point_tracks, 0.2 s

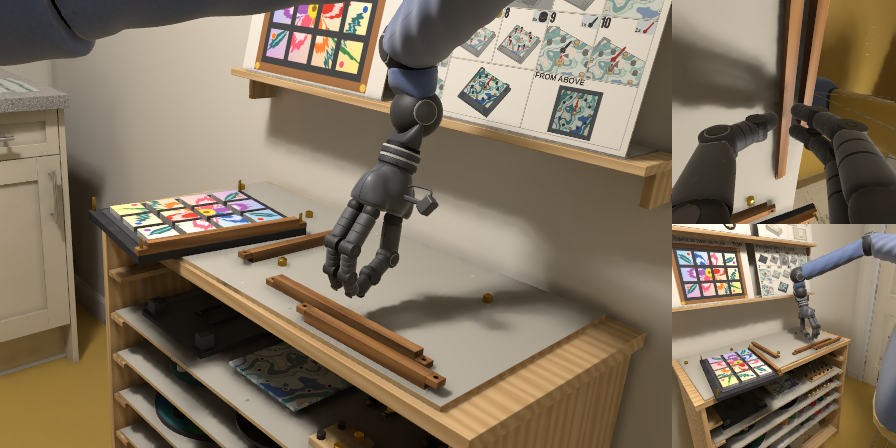R 27 84 1058, -34 94 5, -64 -19 -75, 15, tips 0 -19 176, 15 18 178, -15 18 178. Base. Camera 493, 7 -94 -33
0: (381.2, 203.8, 1.051)
1: (360.6, 281.7, 1.071)
2: (346.0, 278.7, 1.045)
3: (0.000, -0.019, 0.176)
4: (0.015, 0.018, 0.178)
5: (-0.015, 0.018, 0.178)
base: (0.000, 0.000, 0.000)

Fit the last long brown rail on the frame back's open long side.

0: (377.9, 209.4, 1.051)
1: (357.1, 287.2, 1.070)
2: (342.2, 284.2, 1.045)
3: (0.000, -0.019, 0.177)
